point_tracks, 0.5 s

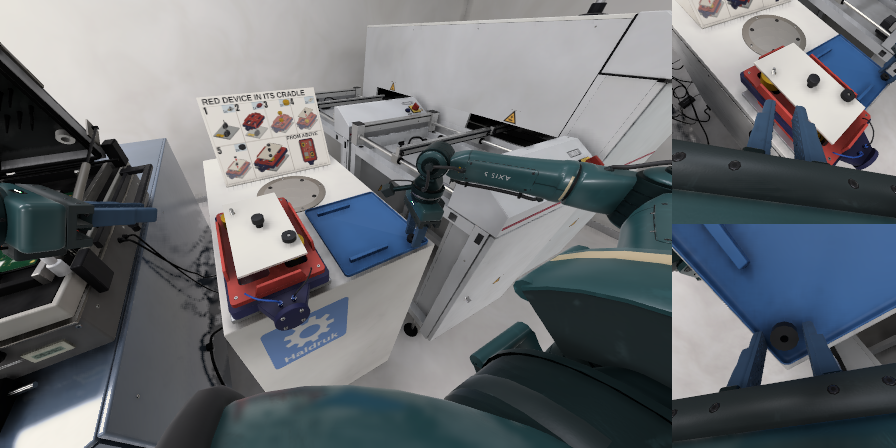R 202 31 586, 0 77 64, -7 -64 77, 40. L -288 -17 328, 34 -8 94, 92 25 -31, 20. Base. Head -27 40. Camera 427, 0 -76 -65
0: (423.6, 196.2, 0.509)
1: (416.2, 243.1, 0.563)
2: (408.4, 227.4, 0.609)
10: (-6.1, 214.8, 0.216)
11: (147.4, 214.7, 0.322)
12: (129.9, 208.3, 0.335)
base: (0.000, 0.000, 0.000)
head: (-0.467, 0.704)

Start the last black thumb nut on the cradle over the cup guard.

0: (424.0, 195.2, 0.507)
1: (413.7, 236.8, 0.576)
2: (411.1, 231.6, 0.592)
10: (-6.4, 214.8, 0.216)
11: (147.3, 214.7, 0.322)
12: (129.8, 208.3, 0.334)
